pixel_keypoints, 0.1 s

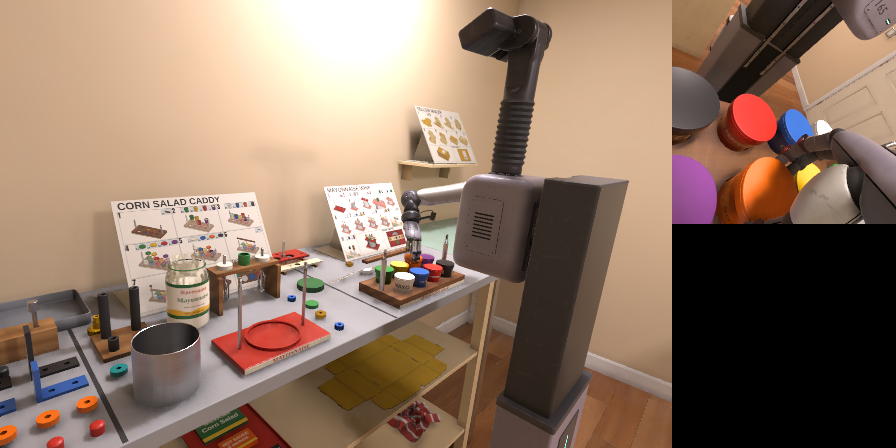R 259 109 1271, -6 97 23, -5 23 -97, 52, tips 14 5 105, 20 70 105, 5 70 105, -9 36 47. Base. Camera 1317, 6 -97 -23

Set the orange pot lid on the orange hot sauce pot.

R580500502574547496576556508t501527496i499486499m500488497r500500500 B500500500
